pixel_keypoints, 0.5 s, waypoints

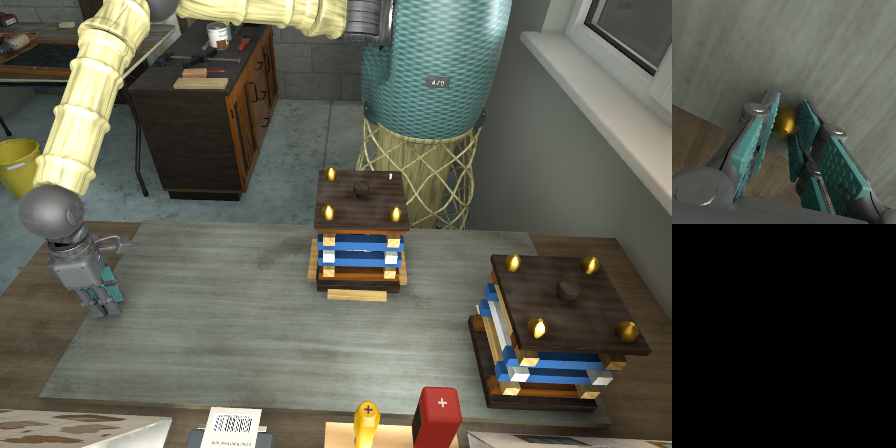R -451 153 810, 0 75 67, 19 65 -73, 21. Base. Camera 1514, 0 -74 -67

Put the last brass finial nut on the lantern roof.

R243511450271574446269587464 B500500500
